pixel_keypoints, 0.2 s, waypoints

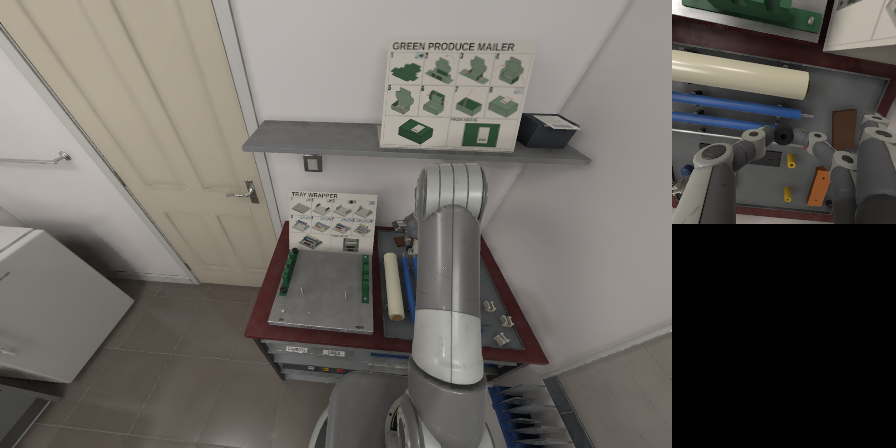R 313 97 952, -1 72 70, -2 -70 72, 21, tips 0 -24 175, 30 107 171, 0 20 177, -30 97 176. Base. Camera 892, 0 -72 -69

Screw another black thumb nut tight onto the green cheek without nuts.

R575503501568536507567529495t500509497i500501500m500485495r500500500 B500500500
